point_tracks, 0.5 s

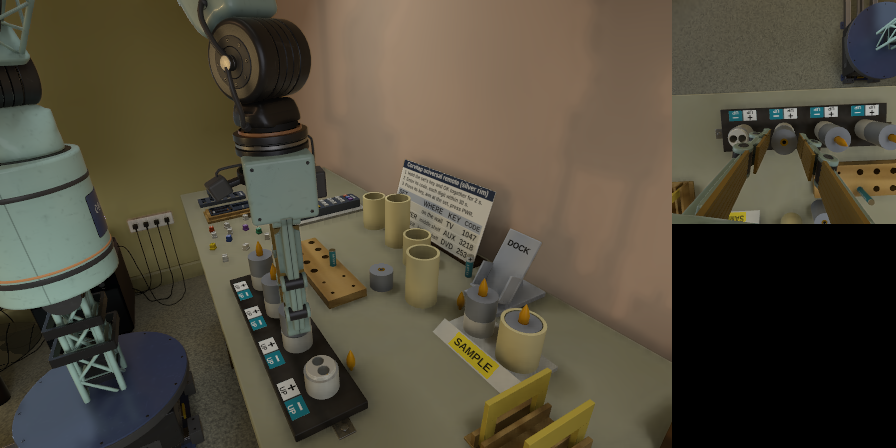R -64 122 562, 6 90 42, -27 -39 88, 54. Base. Camera 430, -6 -91 -42
0: (283.3, 233.0, 0.511)
1: (297.1, 319.5, 0.529)
2: (288.8, 290.8, 0.594)
base: (0.000, 0.000, 0.000)

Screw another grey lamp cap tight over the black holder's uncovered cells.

0: (283.3, 233.0, 0.511)
1: (296.3, 316.7, 0.535)
2: (289.6, 293.0, 0.588)
